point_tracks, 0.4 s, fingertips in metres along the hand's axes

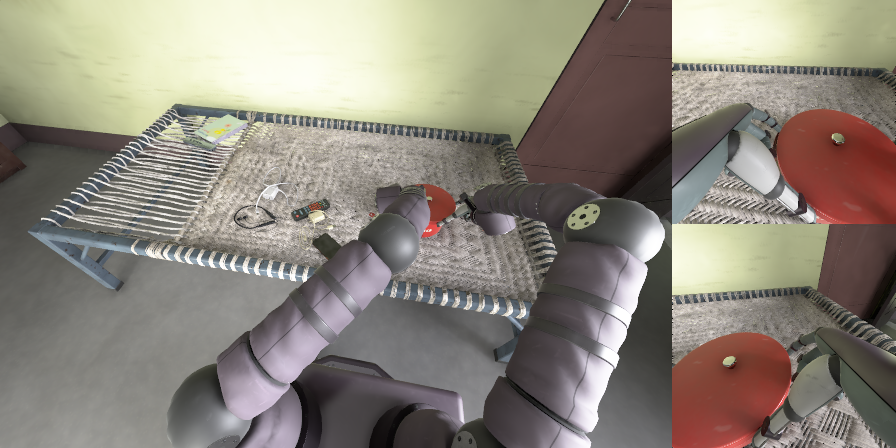R 408 -38 979, -41 22 89, 67 -59 45, 83, tips 15 -25 137, 15 110 141, 7 35 80, -9 32 70, -22 32 63. L 263 -68 1003, 55 41 73, 23 76 -60, 82, tips 15 25 137, 14 -110 141, 6 -35 80, -9 -32 70, -22 -32 62. Camera 1266, 0 -64 -77
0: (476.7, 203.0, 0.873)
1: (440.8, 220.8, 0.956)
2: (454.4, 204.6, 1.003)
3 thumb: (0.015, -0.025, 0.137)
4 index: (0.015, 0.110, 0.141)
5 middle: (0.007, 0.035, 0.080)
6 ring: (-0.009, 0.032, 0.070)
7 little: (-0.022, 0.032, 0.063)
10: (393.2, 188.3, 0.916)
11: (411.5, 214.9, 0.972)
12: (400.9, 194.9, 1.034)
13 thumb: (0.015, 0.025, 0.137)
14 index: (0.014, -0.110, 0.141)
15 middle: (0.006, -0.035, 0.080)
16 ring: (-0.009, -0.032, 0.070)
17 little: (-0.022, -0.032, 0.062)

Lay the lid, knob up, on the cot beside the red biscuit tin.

0: (498.1, 216.6, 0.833)
1: (458.9, 233.6, 0.917)
2: (471.8, 216.8, 0.962)
3 thumb: (0.016, -0.024, 0.137)
4 index: (0.017, 0.105, 0.142)
6 ring: (-0.009, 0.032, 0.069)
7 little: (-0.022, 0.032, 0.062)
10: (411.4, 200.3, 0.876)
11: (428.6, 226.0, 0.935)
12: (418.6, 207.4, 0.989)
13 thumb: (0.016, 0.024, 0.137)
14 index: (0.016, -0.104, 0.142)
